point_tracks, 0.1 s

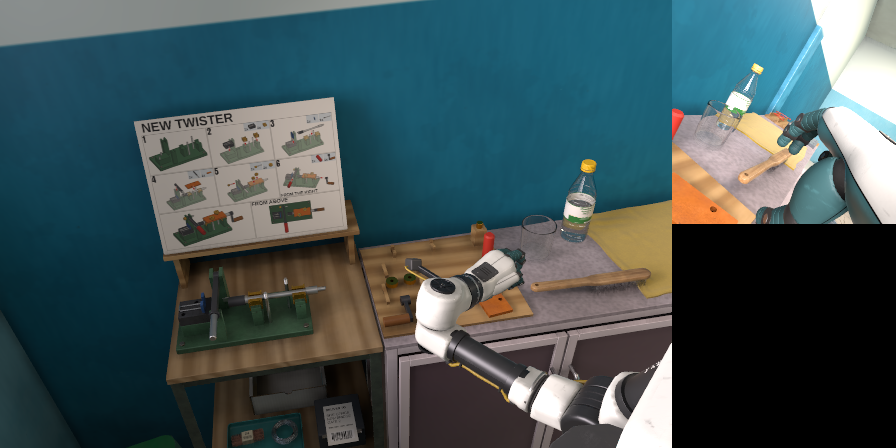R 334 109 1136, 51 32 80, 62 -78 -9, 65, tips 15 7 125, 24 87 125, 6 86 125, -10 40 66, -21 39 60. Base. Camera 911, -7 -81 -59
0: (483.2, 261.5, 1.039)
1: (487.1, 293.3, 1.139)
2: (514.4, 261.1, 1.132)
3: (0.015, 0.007, 0.125)
4: (0.024, 0.087, 0.125)
5: (0.006, 0.086, 0.125)
6: (-0.010, 0.040, 0.066)
7: (-0.021, 0.039, 0.060)
base: (0.000, 0.000, 0.000)

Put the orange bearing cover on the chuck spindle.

0: (484.2, 254.5, 1.048)
1: (485.7, 290.3, 1.144)
2: (515.0, 260.4, 1.140)
3: (0.015, 0.007, 0.124)
4: (0.024, 0.086, 0.125)
5: (0.006, 0.087, 0.125)
6: (-0.010, 0.040, 0.065)
